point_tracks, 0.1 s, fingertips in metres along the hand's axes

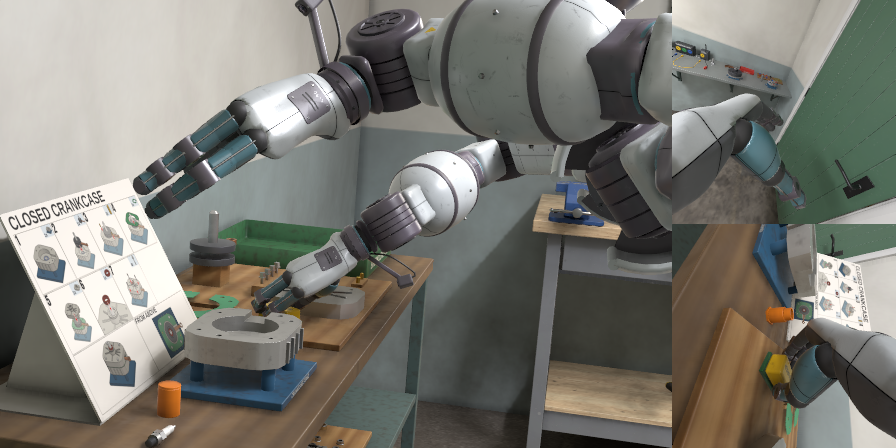R -100 151 1871, -58 57 58, -66 9 -75, 33, tips 22 30 153, 30 83 155, 6 84 155. L -152 -46 1031, -82 53 23, 15 -19 97, 119, tips 21 14 152, 30 -130 154, 6 -130 154. Base. Camera 1380, 7 -98 -17
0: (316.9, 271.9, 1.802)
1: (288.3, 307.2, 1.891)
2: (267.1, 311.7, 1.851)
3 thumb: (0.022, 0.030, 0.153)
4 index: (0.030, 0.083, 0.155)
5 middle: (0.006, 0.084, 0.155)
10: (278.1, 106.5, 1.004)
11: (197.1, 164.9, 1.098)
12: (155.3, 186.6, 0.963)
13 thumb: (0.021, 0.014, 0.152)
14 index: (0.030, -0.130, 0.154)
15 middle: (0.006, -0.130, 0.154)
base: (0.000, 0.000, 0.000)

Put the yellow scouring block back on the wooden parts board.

0: (317.0, 271.9, 1.802)
1: (288.9, 307.1, 1.892)
2: (266.5, 311.8, 1.850)
3 thumb: (0.022, 0.028, 0.153)
4 index: (0.031, 0.085, 0.155)
5 middle: (0.006, 0.086, 0.155)
